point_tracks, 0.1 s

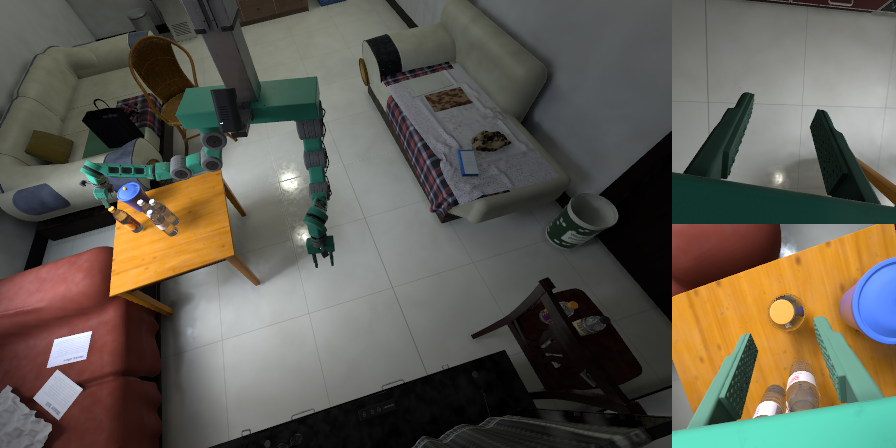R -1234 -119 1590, -29 58 76, -27 -81 52, 57. L -49 176 1262, 12 80 58, -99 12 4, 57. Base. Camera 1990, -9 -51 -86
0: (100.8, 186.2, 1.499)
1: (107.1, 206.7, 1.570)
2: (109.0, 195.7, 1.610)
10: (319.4, 242.6, 1.192)
11: (314.7, 264.8, 1.264)
12: (332.5, 262.8, 1.260)
base: (0.000, 0.000, 0.000)

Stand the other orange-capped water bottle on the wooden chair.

0: (101.7, 188.4, 1.511)
1: (107.9, 208.6, 1.583)
2: (109.7, 197.6, 1.623)
